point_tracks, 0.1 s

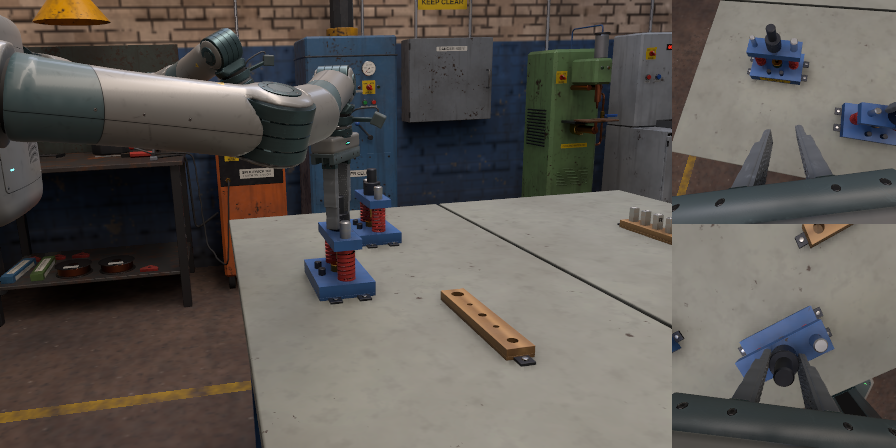R 5 -8 1152, 3 97 24, -40 23 -89, 42. L -142 -158 1348, 39 82 41, 49 20 -85, 38. Base. Camera 398, -3 -97 -24
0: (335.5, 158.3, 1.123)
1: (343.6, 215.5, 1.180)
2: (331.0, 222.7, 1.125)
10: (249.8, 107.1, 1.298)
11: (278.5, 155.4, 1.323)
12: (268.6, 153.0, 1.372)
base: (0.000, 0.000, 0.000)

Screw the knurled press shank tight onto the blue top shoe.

0: (335.8, 157.7, 1.123)
1: (348.6, 216.5, 1.166)
2: (326.6, 220.6, 1.138)
10: (249.8, 107.1, 1.298)
11: (278.5, 155.3, 1.323)
12: (268.5, 152.9, 1.372)
